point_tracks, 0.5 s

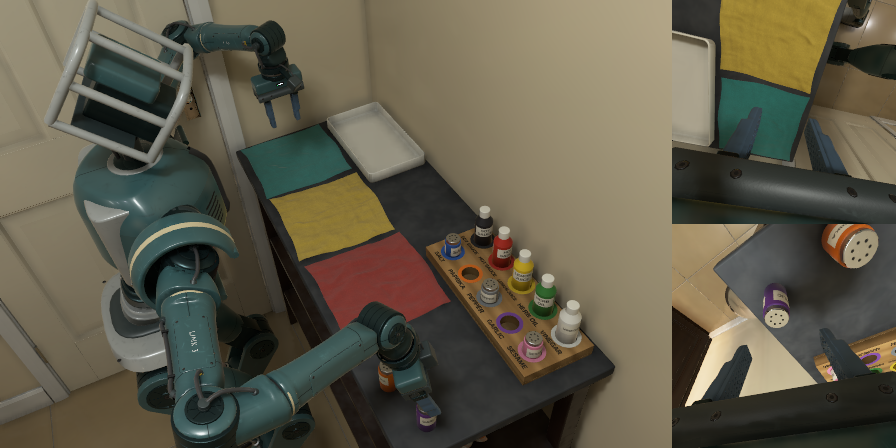R 161 287 1096, 44 63 64, -10 -68 73, 79. L -123 -255 1505, 12 72 69, -91 35 -20, 50. Base. Camera 1897, -11 -72 -69
0: (401.4, 352.9, 1.019)
1: (432.7, 411.9, 1.060)
2: (421.1, 362.9, 1.132)
10: (274.5, 73.1, 1.422)
11: (270.2, 121.7, 1.497)
12: (297.4, 112.4, 1.512)
base: (0.000, 0.000, 0.000)

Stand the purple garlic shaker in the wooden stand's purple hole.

0: (399.6, 373.3, 1.045)
1: (429.6, 427.3, 1.090)
2: (419.7, 384.0, 1.154)
10: (274.5, 73.2, 1.422)
11: (270.3, 121.7, 1.497)
12: (297.5, 112.4, 1.512)
